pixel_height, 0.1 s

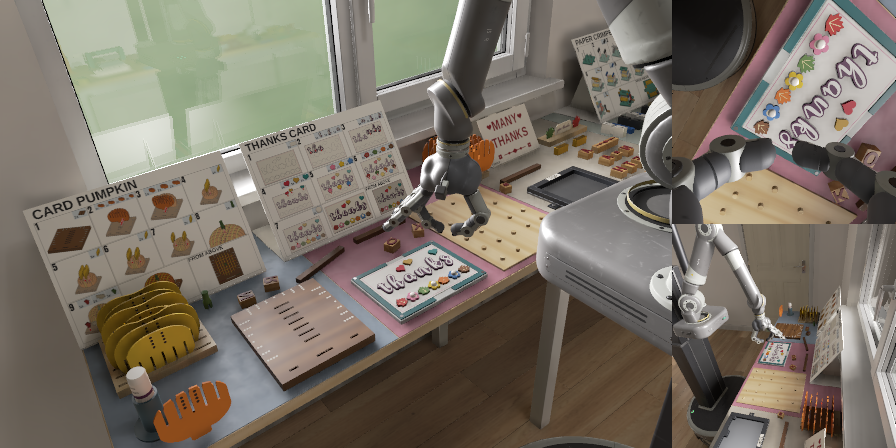R 169 571 903, -4 100 2, -90 -5 43, 12, tips 0 -19 158, 30 118 163, 0 17 160, -30 117 164. Base. Camera 701, -5 51 86, 99 10 0

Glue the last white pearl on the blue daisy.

R431217171499500497538t500479506i500505496m500523509r500505495 B500500500
